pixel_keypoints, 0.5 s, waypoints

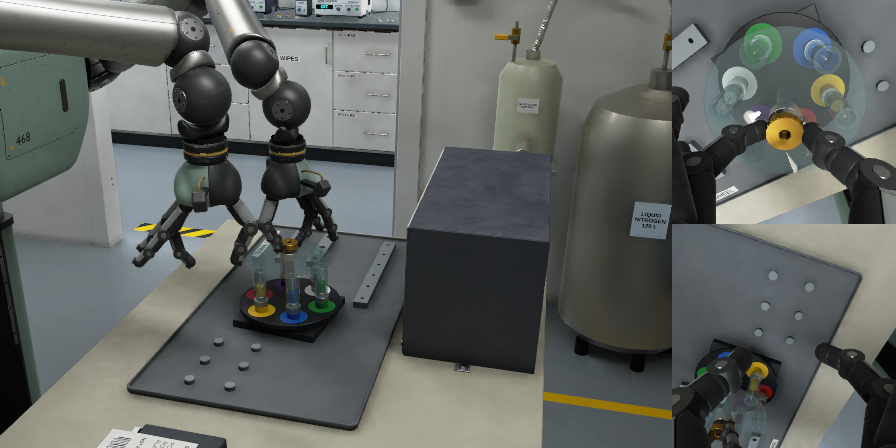R -177 46 1094, 0 92 39, -99 4 -10, 49, tips 0 -34 144, 23 100 132, 0 32 146, -23 100 131. L -79 28 1289, -1 92 38, -78 24 -58, 23, tips 0 22 144, 23 -78 145, 0 -19 146, -23 -85 143. Base. Camera 670, 0 -92 -38

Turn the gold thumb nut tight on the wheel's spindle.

R372429500403545500352549500t500500500i500502498m500500500r500503497 L451422501444523509461522491t500490497i500500500m500515494r500495497 B500500500
